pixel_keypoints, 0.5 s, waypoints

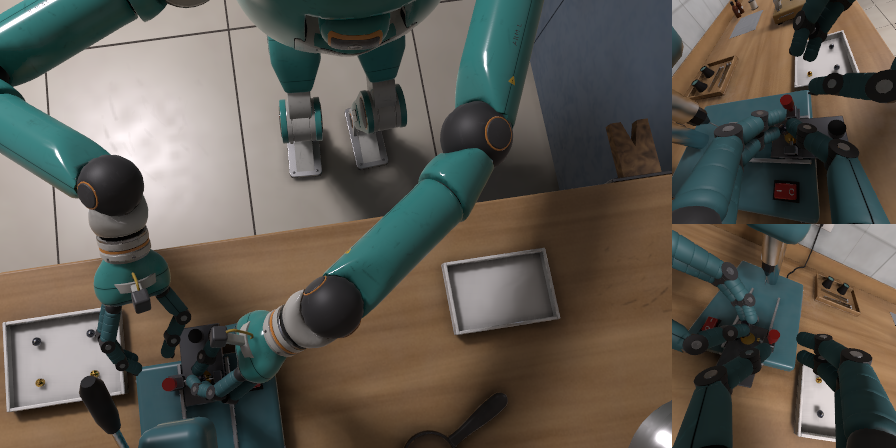R -244 169 813, 7 91 41, -88 25 -41, 27, tips 0 -23 145, 12 22 147, -12 22 146. L -180 203 832, -75 46 48, -17 -84 52, 3, tips 0 11 146, 12 -6 146, -12 -11 147. Camera 960, 2 -20 -98

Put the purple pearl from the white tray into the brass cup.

R296571500330683499298699501t500501500i500499499m500500500 L424679534363717530364735533t500496498i500500500m500506498
